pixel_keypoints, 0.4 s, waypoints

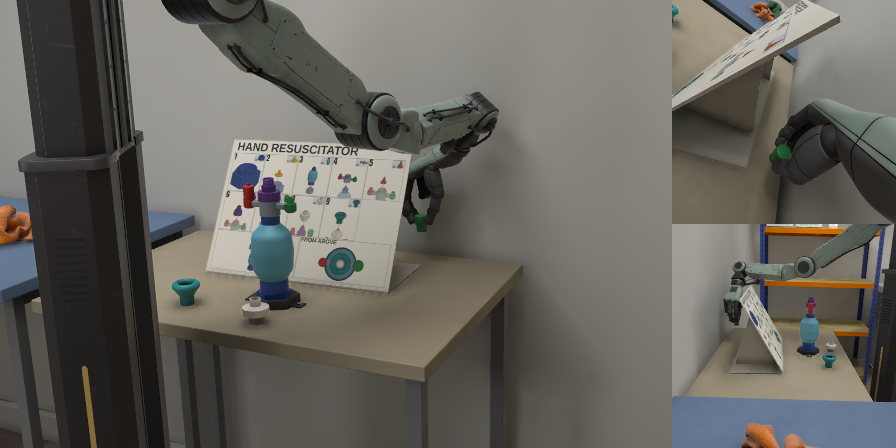R 189 -17 1873, 3 97 25, -77 -14 62, 18, tips 20 39 148, 31 76 150, 8 76 150, -13 52 67. Base. Camera 1328, -4 -97 -25

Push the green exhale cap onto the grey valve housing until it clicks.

R584338486589421489580420484t502528489i498485495m499485494r500500500 B500500500
